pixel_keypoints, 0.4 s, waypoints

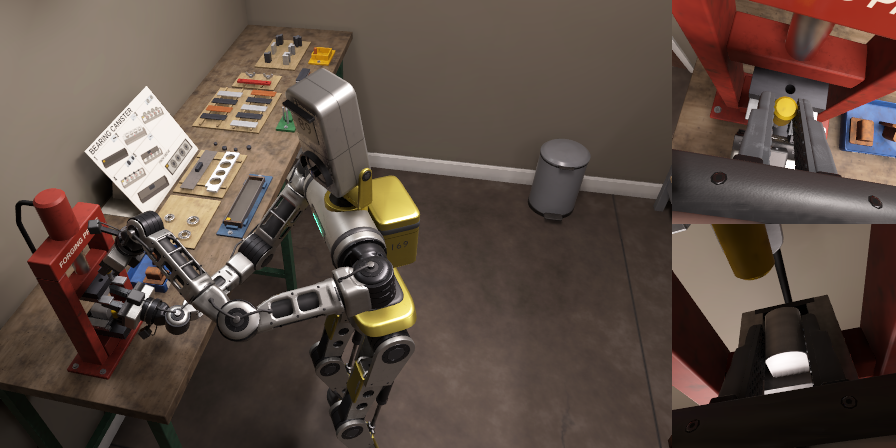R -602 176 1476, -94 -34 -2, -22 66 -71, 30. L -547 102 1375, -65 45 61, 22 -66 72, 17. Base. Camera 1288, -3 -74 -67

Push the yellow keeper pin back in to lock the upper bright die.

R304622502261594495258603509 L293530500273557495270566504 B500500500
